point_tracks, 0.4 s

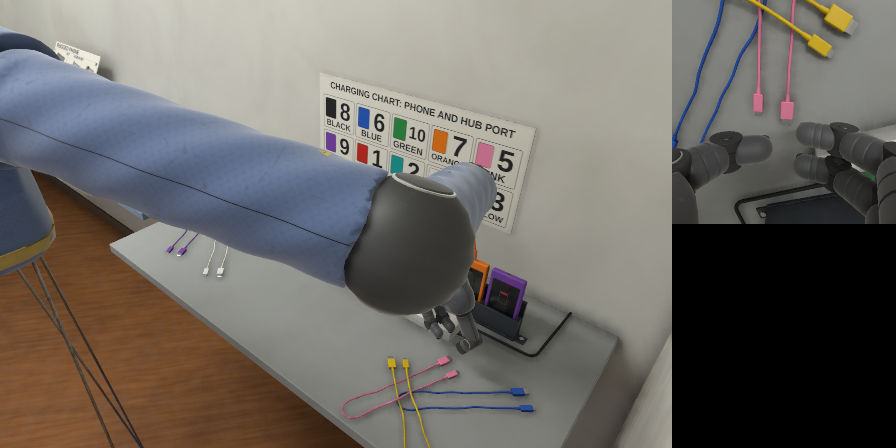R 234 235 1010, 13 83 54, -46 -43 78, 18, tips 0 -21 158, 15 19 160, -15 19 160. Base. Camera 1661, 1 -84 -54
0: (449.0, 293.0, 0.946)
1: (455.1, 343.1, 0.996)
2: (443.4, 331.8, 1.025)
3: (0.000, -0.021, 0.158)
4: (0.015, 0.019, 0.160)
5: (-0.015, 0.019, 0.160)
base: (0.000, 0.000, 0.000)

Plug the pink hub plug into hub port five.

0: (439.2, 312.2, 0.960)
1: (446.1, 360.5, 1.010)
2: (434.5, 349.0, 1.039)
